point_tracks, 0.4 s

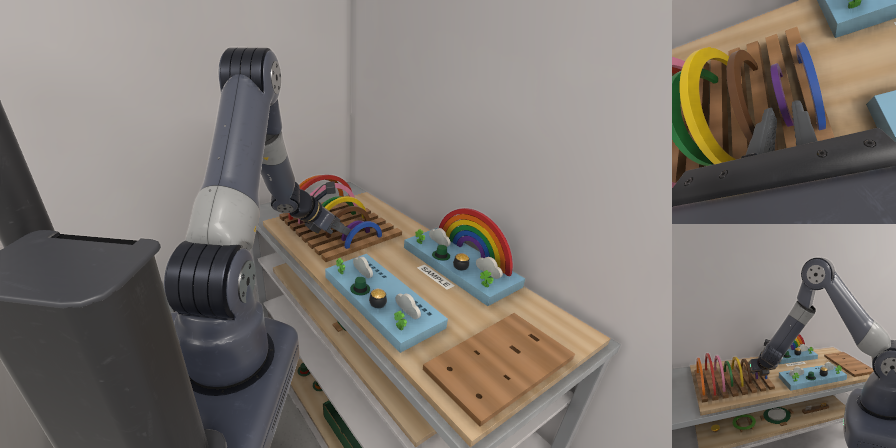R 19 12 1134, 65 37 66, 53 41 -74, 22. Base. Camera 640, -1 -87 -49
0: (312.9, 211.1, 1.054)
1: (337.7, 224.3, 1.150)
2: (345.6, 230.4, 1.118)
base: (0.000, 0.000, 0.000)

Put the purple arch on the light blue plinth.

0: (316.6, 212.9, 1.064)
1: (340.9, 225.8, 1.159)
2: (348.9, 231.9, 1.127)
